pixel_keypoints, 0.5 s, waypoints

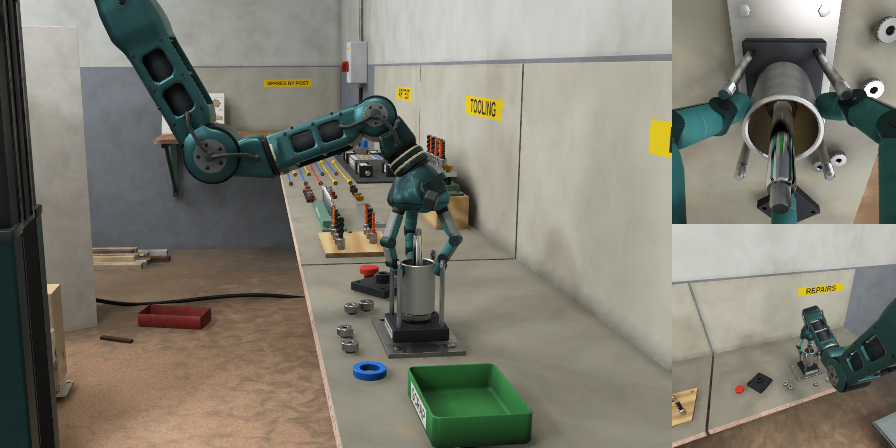R 130 66 1258, 0 98 19, -91 -8 40, 51, tips 0 -36 152, 30 17 152, -28 16 151. Base. Camera 433, -1 -98 -20

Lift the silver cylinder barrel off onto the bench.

R581349483597465486563462481t500519494i475486489m523487489 B500500500
